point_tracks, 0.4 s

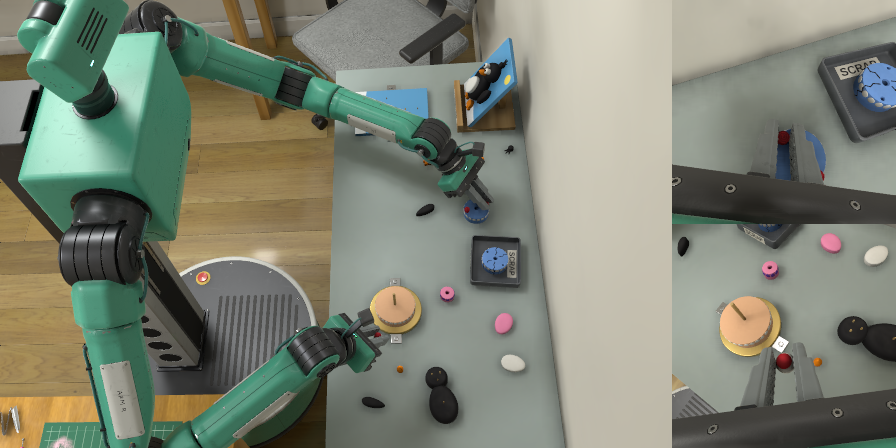R 84 223 1468, 59 -2 81, 63 63 -45, 17. L 348 -52 1711, 66 66 36, -56 75 -36, 12. Base. Camera 1521, -11 -50 -86
0: (342.0, 343.7, 1.371)
1: (370.9, 328.3, 1.476)
2: (383.3, 341.4, 1.459)
10: (453.8, 165.0, 1.669)
11: (481.3, 205.7, 1.706)
12: (488.0, 195.7, 1.717)
base: (0.000, 0.000, 0.000)

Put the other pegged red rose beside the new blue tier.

0: (342.1, 343.8, 1.371)
1: (373.9, 331.4, 1.472)
2: (380.5, 338.3, 1.463)
10: (453.8, 164.5, 1.668)
11: (479.9, 207.3, 1.703)
12: (489.3, 193.2, 1.719)
